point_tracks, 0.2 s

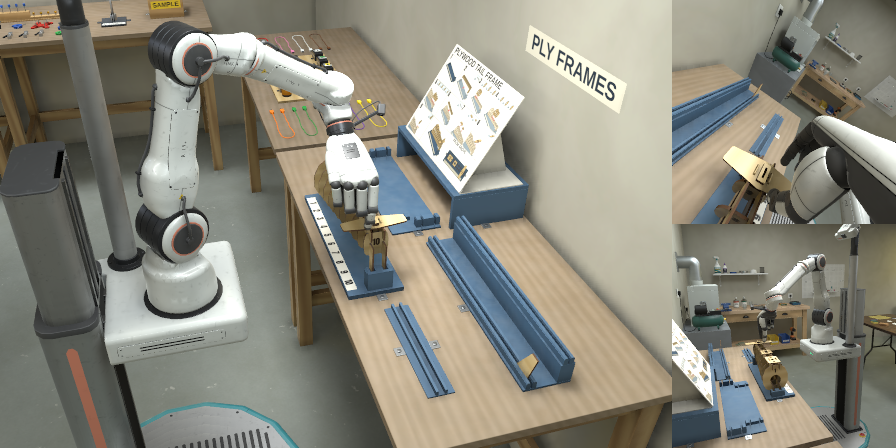R 64 -22 1550, 6 83 55, 28 52 -81, 27, tips 22 33 176, 21 100 178, 9 62 105, -14 57 94, -30 56 84. Base. Camera 1051, 0 -83 -56
0: (360.5, 169.0, 1.484)
1: (359.3, 208.8, 1.569)
2: (365.4, 218.8, 1.531)
3: (0.022, 0.033, 0.176)
4: (0.021, 0.100, 0.178)
5: (0.009, 0.062, 0.105)
6: (-0.014, 0.057, 0.094)
7: (-0.030, 0.056, 0.084)
base: (0.000, 0.000, 0.000)

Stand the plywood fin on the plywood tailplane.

0: (371.8, 168.8, 1.453)
1: (370.7, 210.8, 1.533)
2: (376.6, 217.7, 1.507)
3: (0.022, 0.043, 0.176)
4: (0.022, 0.088, 0.178)
6: (-0.014, 0.057, 0.093)
7: (-0.030, 0.055, 0.085)
